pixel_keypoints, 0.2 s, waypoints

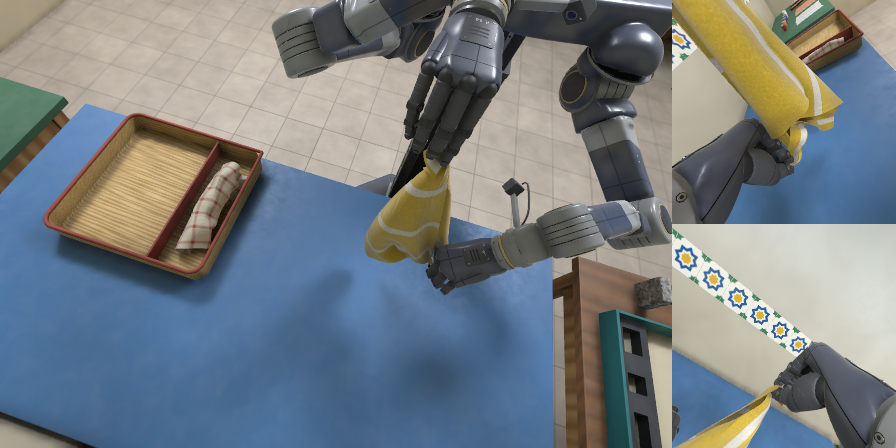R 124 -84 377, -23 80 55, -23 50 -83, 0, tips 17 37 126, 21 51 126, 5 45 125, -13 47 122, -27 49 109. L 207 93 651, -11 44 89, 99 -5 14, 0, tips 14 -39 125, 21 -49 125, 4 -48 125, -13 -48 122, -28 -50 110. Base. Camera 817, 9 -44 -89

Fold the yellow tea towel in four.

R657215494605384495606392495t500520493i499489496m500498499r500500500l500500500 L628535505612567507589570501t501518500i500476501m500475501r499475501l499477501 B500500500
